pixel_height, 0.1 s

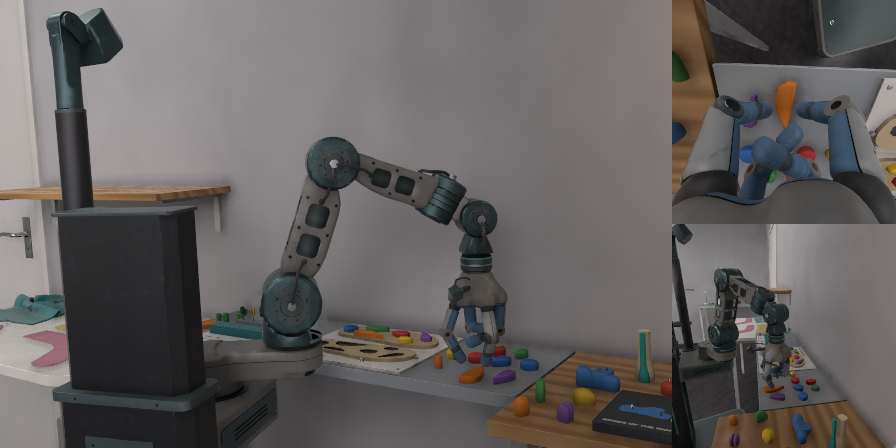R 255 418 1424, 0 100 0, -20 0 98, 0, tips 0 -34 158, 35 0 158, 0 -23 98, 16 0 129. Base. Camera 464, -1 11 99, 100 5 0

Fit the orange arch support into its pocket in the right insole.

R478357037500503500500t500500500i500500500m500500501r501500499 B500500500
